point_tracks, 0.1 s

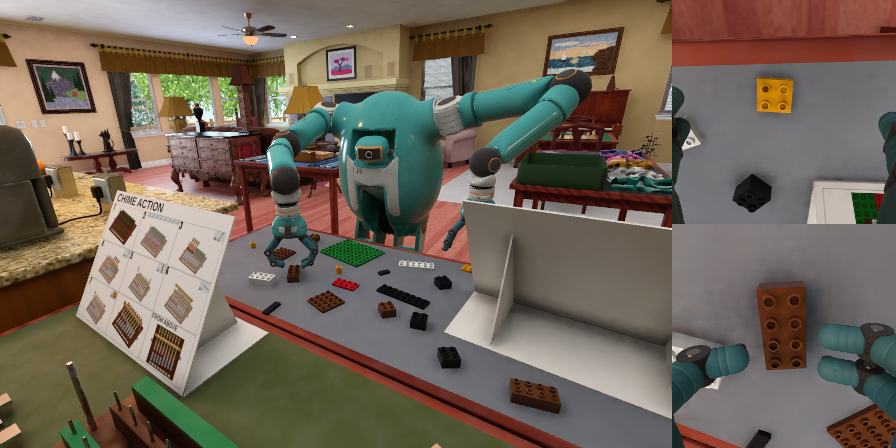R -115 114 902, 4 94 33, 100 -5 2, 42, tips 0 -30 130, 12 29 131, -12 29 131. L 368 72 895, 3 94 34, 78 19 -60, 126, tips 0 75 145, 12 -74 147, -12 -74 147. Base. Camera 436, -4 -94 -33
0: (288.2, 223.6, 0.861)
1: (280.6, 266.4, 0.901)
2: (303.7, 265.2, 0.902)
3: (0.000, -0.030, 0.130)
4: (0.012, 0.029, 0.131)
5: (-0.012, 0.029, 0.131)
10: (478.6, 206.9, 0.854)
11: (503.1, 257.0, 0.851)
12: (446.7, 243.7, 0.939)
13: (0.000, 0.075, 0.145)
14: (0.012, -0.074, 0.147)
15: (-0.012, -0.074, 0.147)
base: (0.000, 0.000, 0.000)

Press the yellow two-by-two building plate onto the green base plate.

0: (288.2, 223.5, 0.861)
1: (280.6, 266.4, 0.901)
2: (303.7, 265.1, 0.902)
3: (0.000, -0.029, 0.130)
10: (473.5, 214.9, 0.867)
11: (497.4, 264.3, 0.865)
12: (442.3, 250.4, 0.952)
